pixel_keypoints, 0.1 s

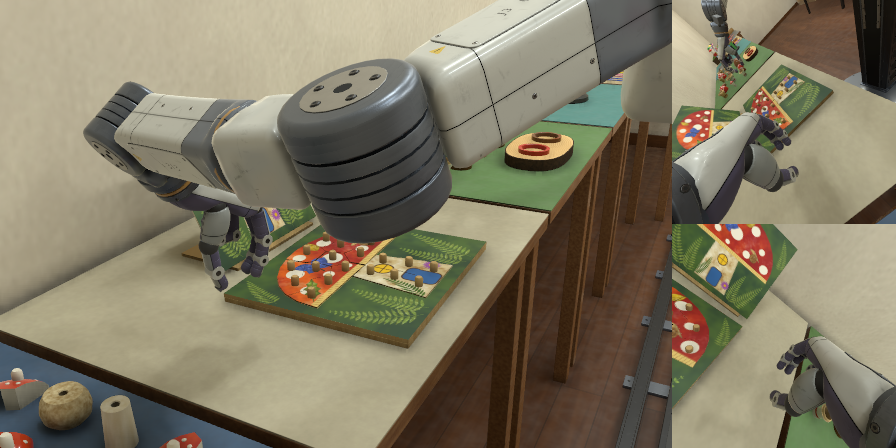R 158 -136 1267, 2 93 38, -87 -17 46, 33, tips 15 22 124, 24 70 125, 6 71 125, -10 40 66, -21 39 59. L -119 57 819, 3 92 38, -64 31 -71, 33, tips 15 -23 125, 23 -70 126, 7 -71 125, -10 -40 66, -21 -39 59. Base. Camera 483, -2 -92 -38

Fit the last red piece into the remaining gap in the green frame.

done
